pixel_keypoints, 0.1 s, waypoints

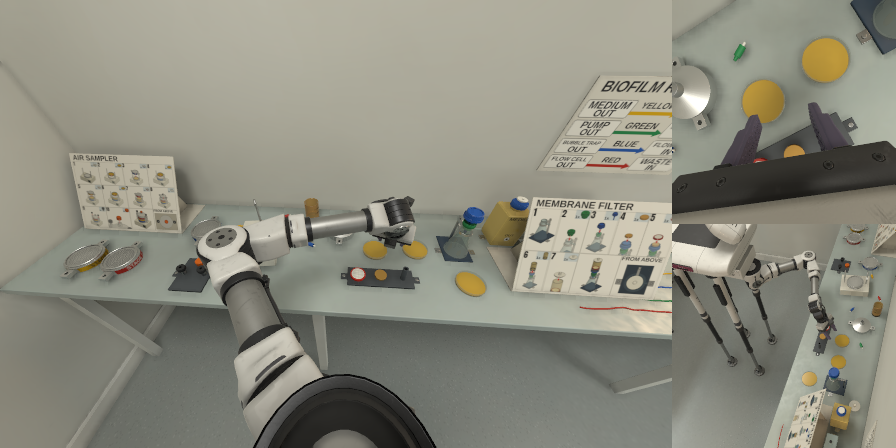R 178 51 720, 17 32 93, 94 24 -25, 58. Base. Camera 648, 0 -74 -67

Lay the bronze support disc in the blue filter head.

R545550507533554505557564506 B500500500
